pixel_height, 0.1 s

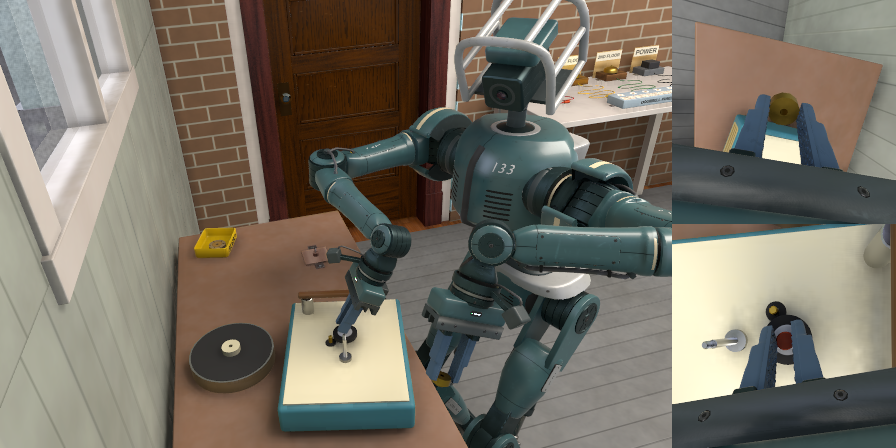R -26 704 820, -48 87 -9, -16 1 99, 15. L 128 588 565, -34 89 -30, -90 -40 -17, 27. Base. Camera 818, -3 50 87, 100 6 0

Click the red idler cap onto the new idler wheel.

R343323111500500500485 L443371230500500500473 B500500500
